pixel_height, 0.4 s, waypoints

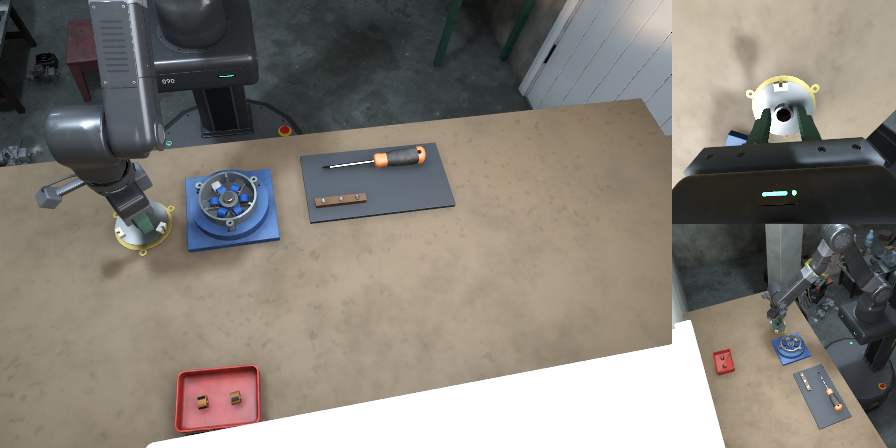R -304 721 389, 0 100 0, -64 0 77, 37. Base. Camera 750, 5 88 47, 100 -6 0

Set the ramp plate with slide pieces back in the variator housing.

R138217029500500500493 B500500500
